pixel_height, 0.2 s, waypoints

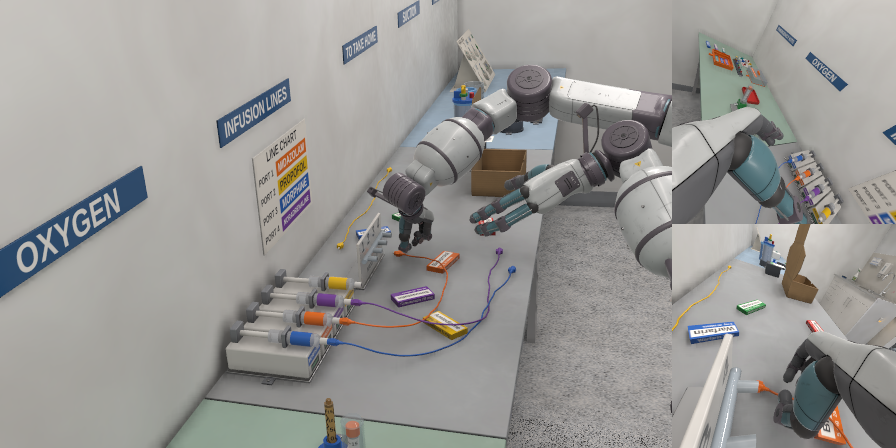R 150 872 1924, -16 98 13, 66 1 75, 5, tips 24 40 133, 26 77 136, 9 55 93. L 270 527 1349, -67 44 59, 58 -18 79, 119, tips 21 13 152, 30 -130 154, 6 -130 154. Base. Camera 907, -3 38 93, 100 7 0

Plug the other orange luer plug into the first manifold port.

R412247035500496500499t500500500i500500500m500499500 L496201380 B499501500
